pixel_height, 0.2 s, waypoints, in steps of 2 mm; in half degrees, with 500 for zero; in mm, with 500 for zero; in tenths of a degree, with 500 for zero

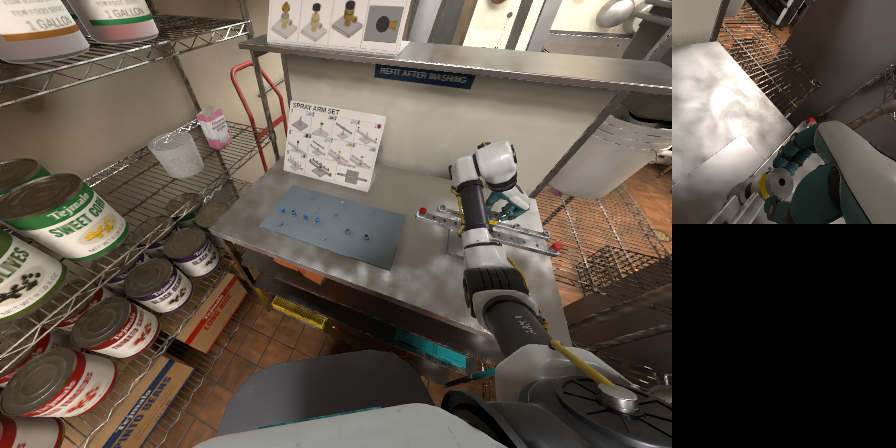R 482 496 465, 0 100 0, 99 0 -11, 30, tips 15 23 124, 24 68 125, 6 68 125, -10 43 56, -22 42 50. Base. Camera 1525, 0 76 65, 100 0 0

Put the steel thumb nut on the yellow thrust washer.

R495214514500445500507t500497500i500504500m500504500r500499500l501500501 B500500500
